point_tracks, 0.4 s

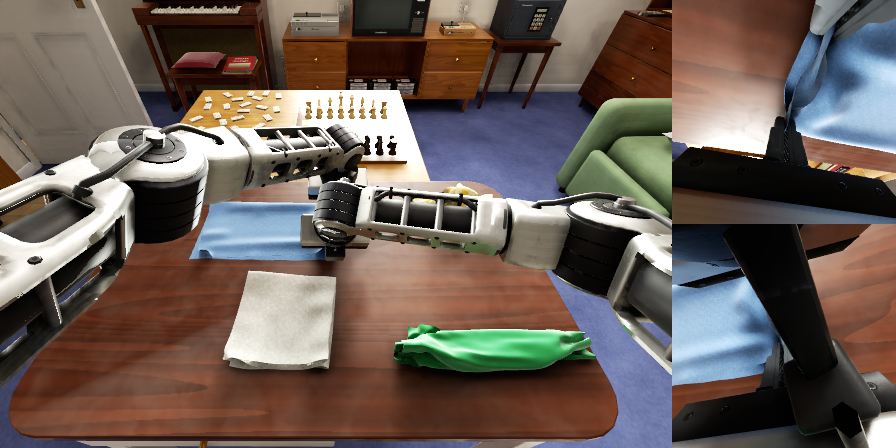R -7 42 601, -5 29 95, 100 1 5, 3. L -2 -39 681, -5 40 92, -100 -2 -4, 3. Base. Head 0 46. Camera 1277, 0 -70 -72
0: (334.7, 227.2, 0.487)
1: (325.8, 244.4, 0.601)
2: (337.4, 244.5, 0.602)
10: (336.9, 176.7, 0.571)
11: (329.0, 205.5, 0.680)
12: (339.1, 205.7, 0.681)
base: (0.000, 0.000, 0.000)
head: (0.000, 0.799)

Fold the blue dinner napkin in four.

0: (333.9, 227.5, 0.487)
1: (324.8, 244.9, 0.600)
2: (337.1, 245.0, 0.602)
10: (336.2, 176.5, 0.571)
11: (328.0, 205.3, 0.681)
12: (338.9, 205.5, 0.682)
